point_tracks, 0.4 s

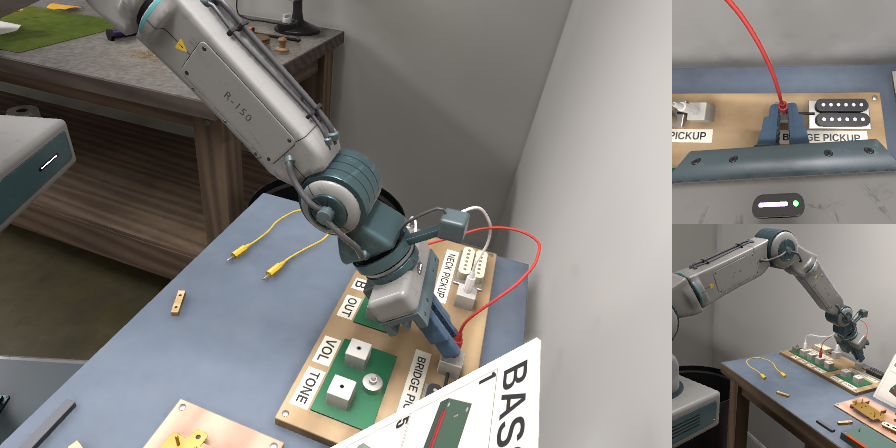R 132 137 541, 57 76 31, -28 54 -79, 10. Camera 474, 7 -82 -57
0: (393.4, 265.1, 0.504)
1: (448.7, 330.8, 0.553)
2: (446.4, 349.4, 0.529)

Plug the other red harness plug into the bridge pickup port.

0: (394.5, 275.3, 0.512)
1: (446.7, 342.7, 0.558)
2: (445.1, 355.6, 0.542)
